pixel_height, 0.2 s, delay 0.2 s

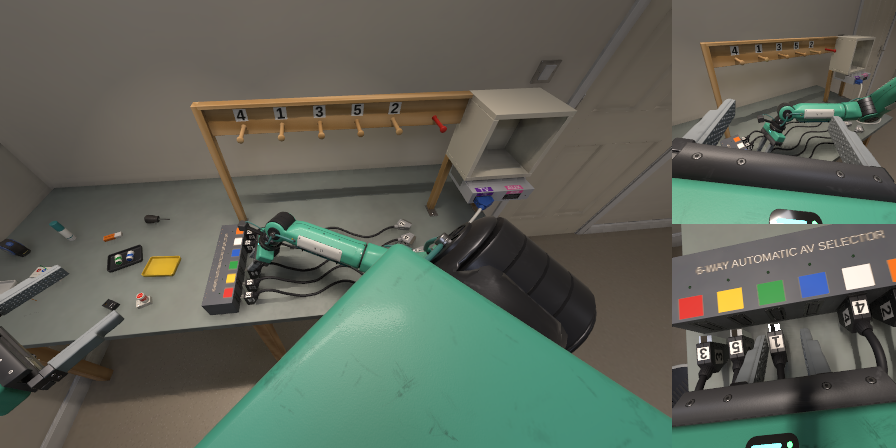R -280 726 468, -59 81 -5, -10 -1 99, 38. L -352 332 155, 49 7 87, 85 16 -49, 110. Camera 802, 0 75 66, 100 0 0

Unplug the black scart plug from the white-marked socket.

R250241090500500501500 L081296470
